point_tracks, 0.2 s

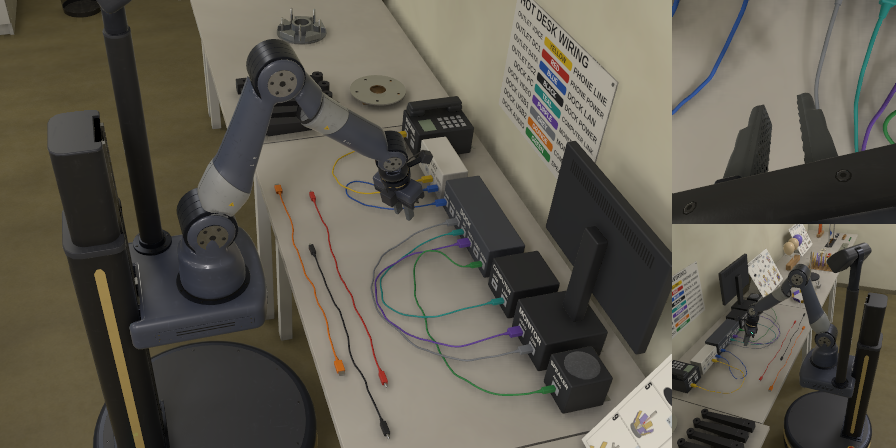R 161 -30 1897, 21 57 80, 74 45 -51, 24. Base. Camera 1280, 2 -76 -65
0: (395.6, 179.4, 1.802)
1: (395.8, 206.4, 1.908)
2: (410.3, 214.6, 1.886)
base: (0.000, 0.000, 0.000)

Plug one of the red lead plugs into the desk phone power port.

0: (374.3, 172.4, 1.820)
1: (371.4, 199.3, 1.927)
2: (386.7, 204.8, 1.913)
